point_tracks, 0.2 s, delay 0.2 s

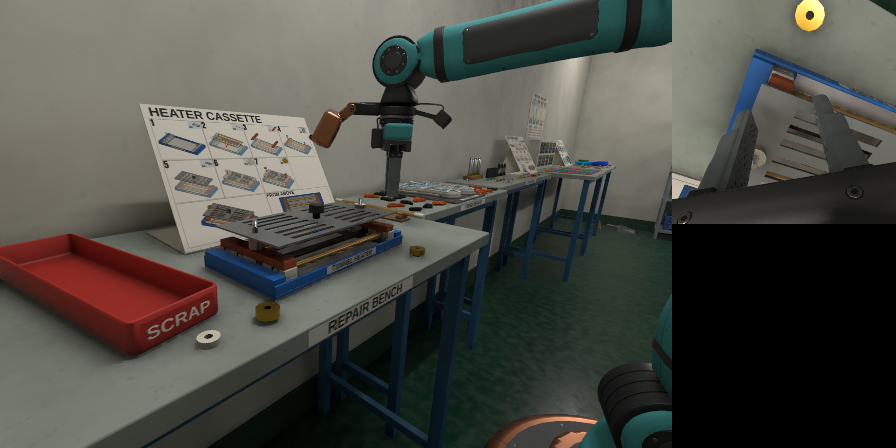R 109 -70 662, -3 97 24, -6 24 -97, 44. Camera 217, 3 -97 -25
0: (395.1, 124.3, 0.633)
1: (389.0, 185.6, 0.693)
2: (392.2, 190.0, 0.631)

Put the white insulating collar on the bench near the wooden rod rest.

0: (363.9, 123.3, 0.676)
1: (369.3, 181.5, 0.731)
2: (352.2, 184.1, 0.682)
